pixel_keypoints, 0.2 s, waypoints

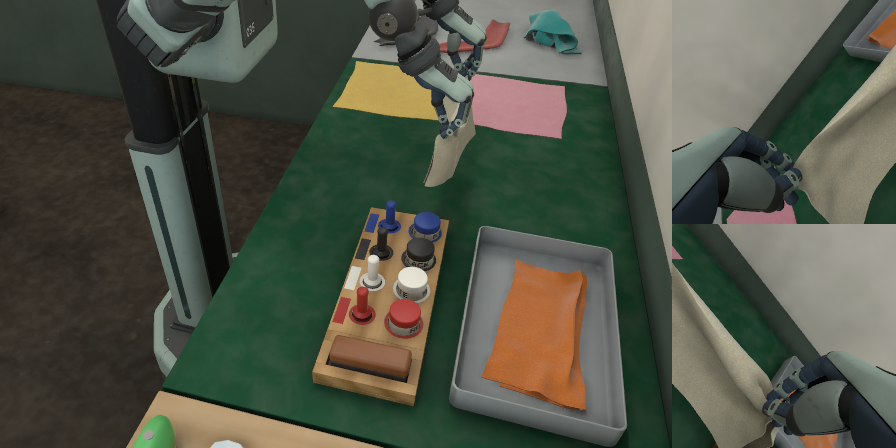R 180 -159 921, 1 75 66, 96 17 -21, 0, tips 16 38 104, 18 49 106, 4 35 102, -11 38 102. L 234 -283 1059, 0 75 66, -96 -17 20, 0, tips 19 -44 100, 18 -53 106, 4 -33 102, -11 -38 102. Base. Camera 681, -1 -75 -66

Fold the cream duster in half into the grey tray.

R620248501604351500617354501t498515493i499485494m500502501r500501500 L633176501619271501630273501t495496498i499513496m500500500r500499500 B511394500
